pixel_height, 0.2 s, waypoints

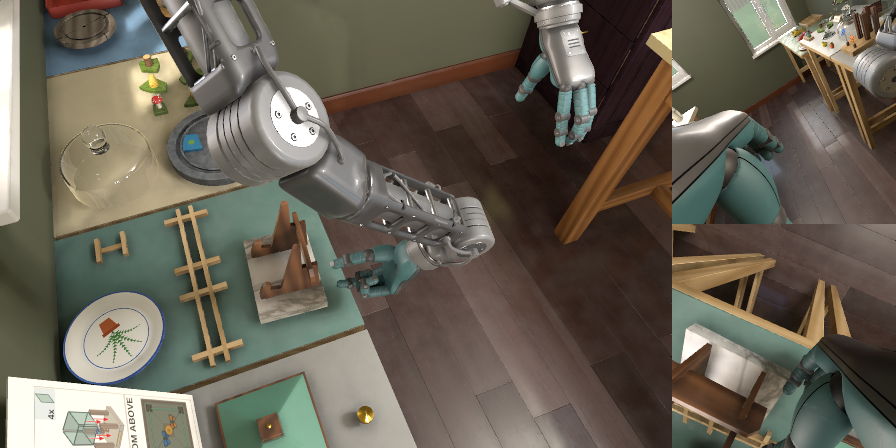R 3 738 407, -99 13 -11, 13 99 2, 37, tips 15 11 124, 15 82 125, 6 44 74, -10 40 66. L 329 569 604, -4 100 -9, -35 7 93, 96, tips 15 12 123, 21 -106 124, 4 -106 125, -13 -107 122. Base. Camera 837, -1 82 57, 100 1 0

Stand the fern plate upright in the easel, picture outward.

R341273099500500500513t500490501i503511501m499505523r500500499
